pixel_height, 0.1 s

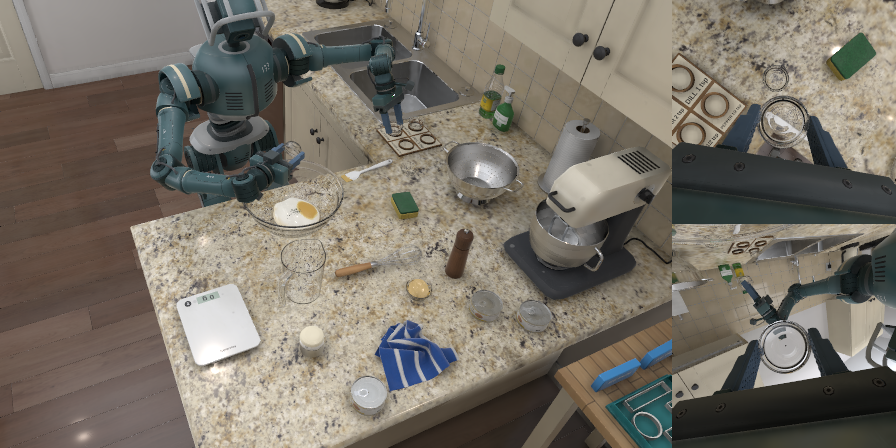R -77 970 1256, 51 7 86, -86 1 51, 57. L 251 1060 1540, 31 92 -23, -61 0 -79, 56. Base. Camera 1240, 4 70 71, 100 -5 0

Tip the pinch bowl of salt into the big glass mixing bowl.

R290150274501500499490 L393125180500500500490 B500500500
